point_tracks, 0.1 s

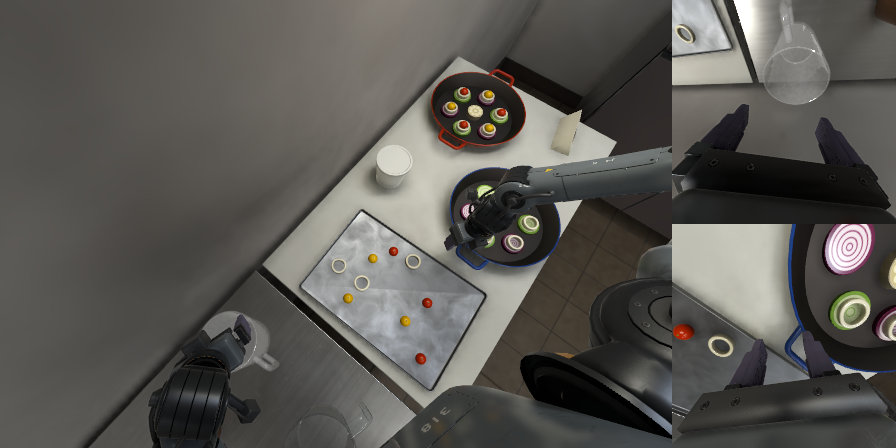R 347 52 856, 0 36 93, 98 -21 8, 51. L -219 215 561, -24 1 97, -82 54 -21, 94. Base. Head -35 69. Camera 1893, 0 -37 -93
0: (475.8, 226.6, 0.744)
1: (445.6, 244.2, 0.853)
2: (469.3, 238.9, 0.859)
10: (206.1, 368.5, 0.445)
11: (188.9, 358.5, 0.549)
12: (244.3, 320.6, 0.573)
base: (0.000, 0.000, 0.000)
head: (-0.612, 1.196)

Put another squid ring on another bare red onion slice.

0: (457.7, 232.2, 0.739)
1: (429.7, 249.1, 0.848)
2: (453.7, 244.0, 0.853)
10: (206.0, 368.5, 0.445)
11: (188.9, 358.5, 0.549)
12: (244.2, 320.6, 0.573)
head: (-0.610, 1.196)
